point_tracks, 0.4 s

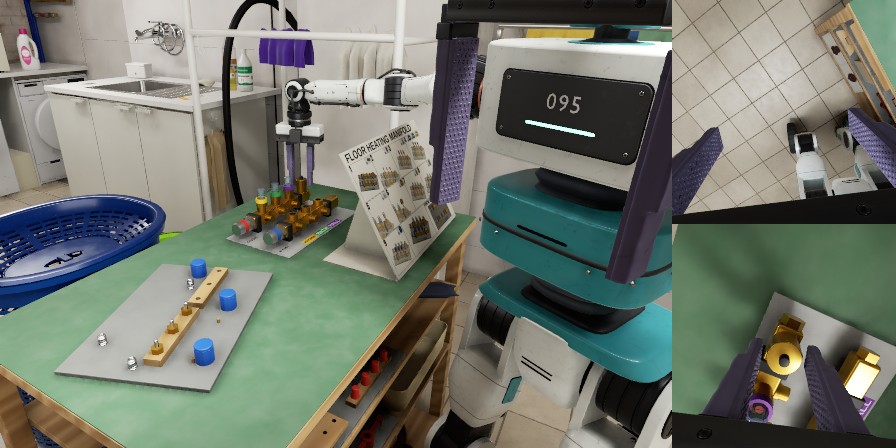R -103 -129 1385, -1 91 40, 97 11 -23, 43. L 124 -5 313, -1 91 41, -55 -34 76, 128. Base. Camera 1328, 1 -91 -41
0: (299.1, 139.3, 1.337)
1: (290.0, 178.5, 1.393)
2: (310.4, 180.3, 1.378)
10: (557.6, 18.7, 0.264)
11: (440.9, 184.1, 0.369)
12: (636.9, 259.9, 0.256)
base: (0.000, 0.000, 0.000)

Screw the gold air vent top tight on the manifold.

0: (299.3, 139.2, 1.336)
1: (291.0, 181.2, 1.368)
2: (309.3, 177.4, 1.402)
